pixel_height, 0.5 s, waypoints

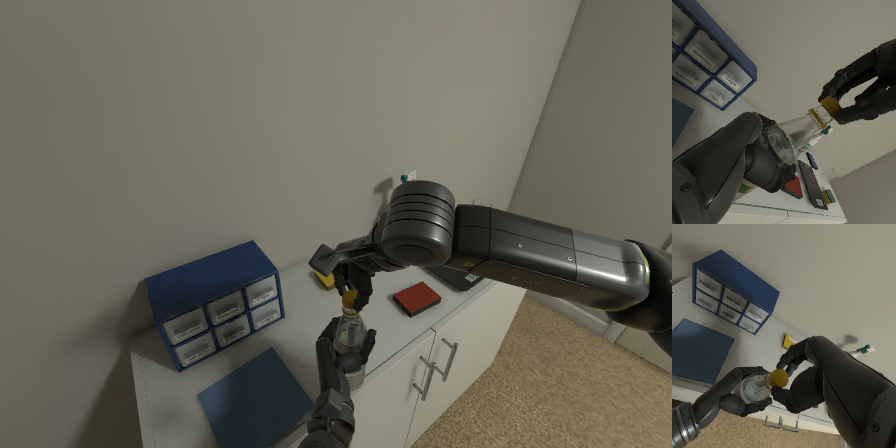R 27 356 346, 0 100 0, -44 0 90, 22, tips 16 28 124, 23 67 125, 5 65 124, -10 43 56, -22 42 51. L 49 460 366, 70 0 71, 71 0 -70, 24, tips 15 -27 122, 20 -70 124, 5 -62 122, -13 -66 121, -28 -86 109. Camera 637, 0 53 85, 100 0 0

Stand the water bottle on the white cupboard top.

R352299272499499500485t503531488i497481493m501490496r500500500l501499500 L361327177500500500484t504470490i500520496m500505497r500504499l500501500
